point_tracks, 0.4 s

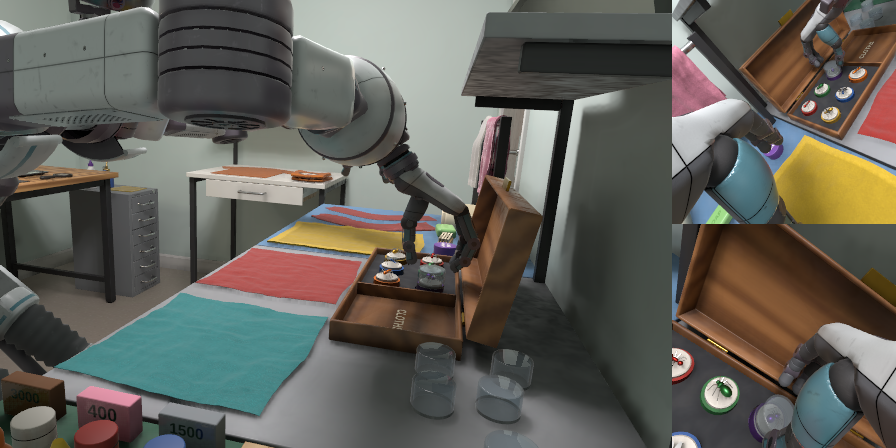R 181 61 867, -5 97 22, 98 10 -20, 58, tips 21 19 154, 30 97 154, 5 98 155. L 80 -132 1217, -5 97 22, -74 -19 65, 119, tips 22 14 152, 30 -130 154, 6 -130 154. Camera 1096, 6 -97 -22
0: (439.5, 192.0, 0.841)
1: (411.5, 253.7, 0.874)
2: (454.4, 258.4, 0.859)
3: (0.021, 0.019, 0.154)
4: (0.030, 0.097, 0.154)
5: (0.005, 0.098, 0.155)
10: (368.8, 125.2, 1.191)
11: (345.6, 169.2, 1.263)
12: (387.1, 175.4, 1.172)
13: (0.022, 0.014, 0.152)
14: (0.030, -0.130, 0.154)
15: (0.006, -0.130, 0.154)

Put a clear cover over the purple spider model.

0: (438.3, 203.9, 0.845)
1: (410.6, 264.8, 0.879)
2: (453.3, 269.6, 0.864)
3: (0.022, 0.019, 0.154)
4: (0.030, 0.098, 0.155)
5: (0.006, 0.098, 0.155)
10: (368.8, 125.3, 1.191)
11: (345.6, 169.3, 1.263)
12: (387.2, 175.4, 1.172)
